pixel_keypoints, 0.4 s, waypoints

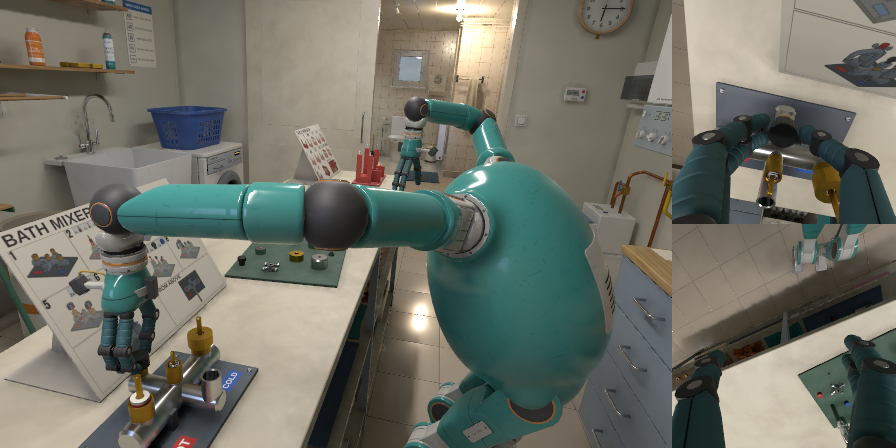R 231 -125 1318, -4 94 34, -57 25 -78, 126, tips 0 -75 146, 12 74 147, -12 74 147. L -309 203 640, -4 96 29, 7 -28 96, 32, tips 0 26 145, 12 -23 146, -12 -24 147. Base. Camera 501, 5 -94 -33

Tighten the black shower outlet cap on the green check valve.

R575384500 L288590493292684486309706509t500500500i500499500m500500500 B500500500
